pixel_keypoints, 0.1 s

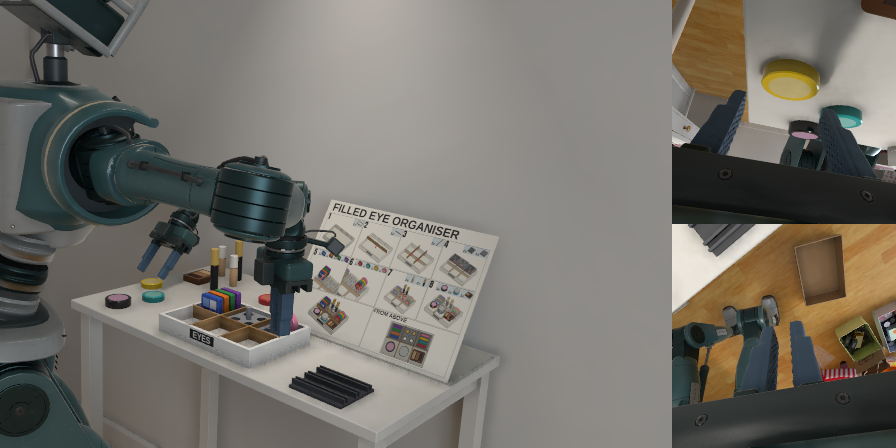R -90 165 1223, -7 97 23, 52 23 -82, 13. L -450 113 1855, -45 83 -33, 79 20 -58, 67. Base. Camera 604, 7 -97 -23

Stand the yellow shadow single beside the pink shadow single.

R448544500 L343514502330580502307568502
